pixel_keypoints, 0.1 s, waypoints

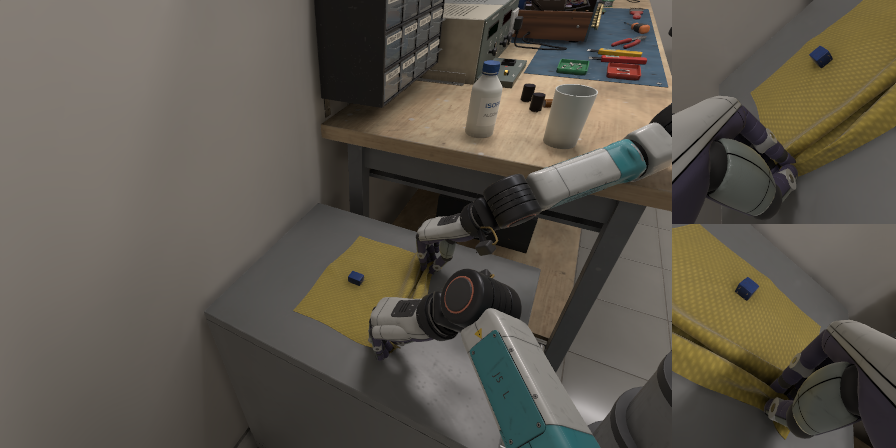R 193 87 789, -2 79 61, -85 -33 41, 0, tips 16 41 124, 21 57 122, 3 50 124, -12 48 120, -28 50 106. L 100 200 651, 2 75 66, 85 33 -40, 0, tips 17 -49 117, 19 -61 122, 4 -54 121, -13 -53 120, -28 -55 107. Camera 577, -5 -79 -61

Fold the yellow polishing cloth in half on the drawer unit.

R602487495t499502499i500495499m500497499r500499500l500500500 L564603494563673495552665495t503482489i501521493m501505498r500499500l500499500
